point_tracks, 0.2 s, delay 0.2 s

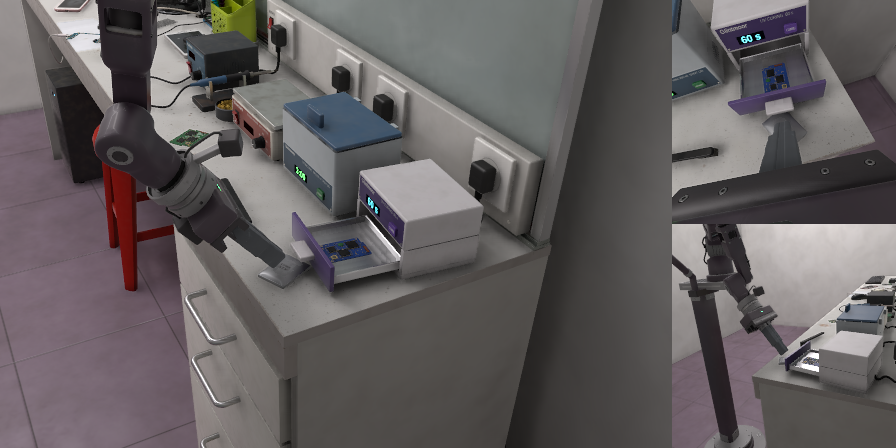R -84 40 950, 57 51 64, 40 51 -76, 0. Camera 1348, 3 -84 -54
0: (208.5, 204.8, 0.872)
1: (268.3, 249.4, 0.957)
2: (273.4, 257.8, 0.942)

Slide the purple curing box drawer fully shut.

0: (247.7, 199.5, 0.890)
1: (303.0, 243.8, 0.975)
2: (308.6, 251.9, 0.960)
